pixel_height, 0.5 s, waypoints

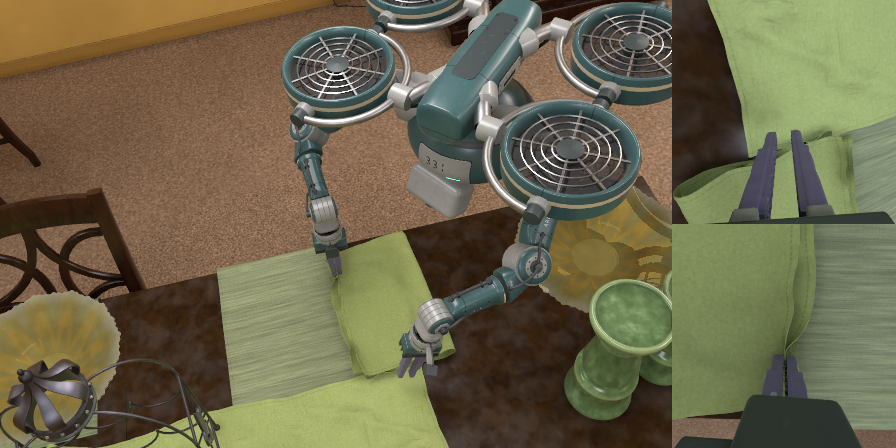R -181 1479 932, 1 100 -10, -99 0 -14, 3. L -17 1454 631, -29 95 -10, -94 -31 -13, 16. Camera 1510, -10 80 59, 99 12 0

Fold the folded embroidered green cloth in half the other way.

R336269024499499499515 L406371056
